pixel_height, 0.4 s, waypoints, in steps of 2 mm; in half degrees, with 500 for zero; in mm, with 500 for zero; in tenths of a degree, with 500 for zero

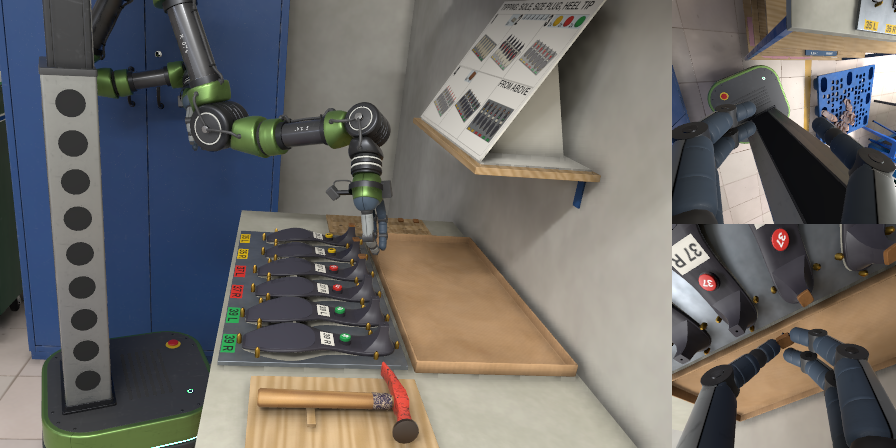R 117 419 1080, 25 97 7, 25 -13 96, 5, tips 0 -12 145, 12 14 147, -12 6 146. L -360 359 1601, 15 91 -39, -4 -39 -92, 58, tips 0 39 146, 12 -37 147, -12 -37 147. Base. Camera 1321, 3 33 94, 100 -9 0

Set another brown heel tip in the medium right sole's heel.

R371263441499499500495t500503499i500495498m500499499 L195141481500500500499t500500500i500499500m500500500 B500500500
